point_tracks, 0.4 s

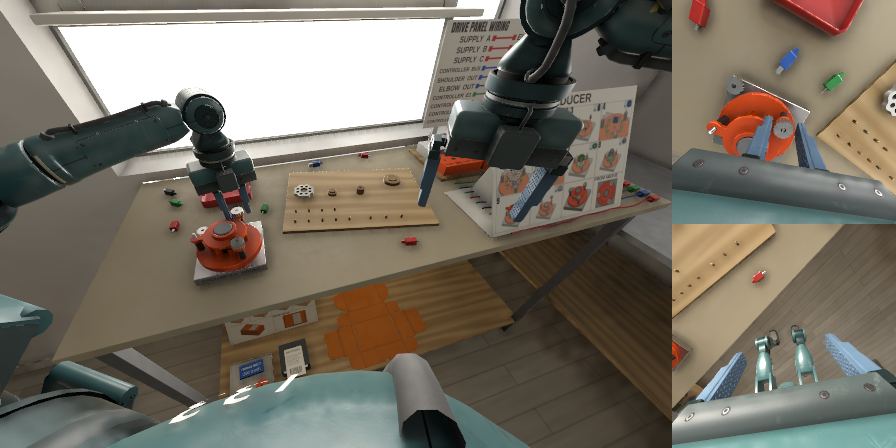R 181 -28 330, 0 73 68, 97 18 -19, 110. L -218 -31 536, 0 73 69, 87 -34 36, 32. Base. Camera 423, 0 -73 -68
0: (513.3, 109.1, 0.248)
1: (419.4, 194.6, 0.342)
2: (522.3, 210.3, 0.317)
10: (218.0, 159.7, 0.453)
11: (247.8, 205.3, 0.545)
12: (223.8, 212.9, 0.526)
base: (0.000, 0.000, 0.000)

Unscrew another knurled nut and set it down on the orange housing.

0: (513.4, 108.6, 0.247)
1: (419.4, 194.4, 0.342)
2: (522.4, 209.9, 0.317)
10: (217.8, 159.6, 0.453)
11: (244.0, 210.7, 0.531)
12: (228.1, 207.4, 0.540)
